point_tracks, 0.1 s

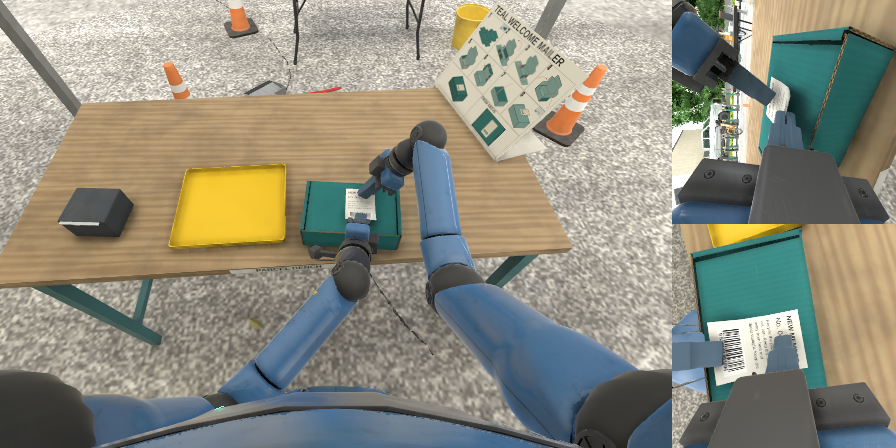R 74 -81 848, -53 43 73, 5 -84 54, 0. L 60 -11 799, 15 -53 84, -3 84 53, 0. Base. Head 0 57. Camera 1562, 0 -54 -84
0: (394.5, 165.5, 0.760)
1: (363.8, 194.6, 0.842)
2: (363.9, 188.5, 0.853)
10: (354.8, 247.3, 0.699)
11: (359.5, 221.9, 0.804)
12: (360.1, 214.8, 0.794)
base: (0.000, 0.000, 0.000)
head: (-0.001, 1.002)

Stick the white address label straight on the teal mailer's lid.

0: (393.9, 167.1, 0.765)
1: (363.3, 195.9, 0.847)
2: (363.4, 189.8, 0.858)
10: (354.9, 247.0, 0.699)
11: (359.6, 224.0, 0.808)
12: (360.5, 212.3, 0.790)
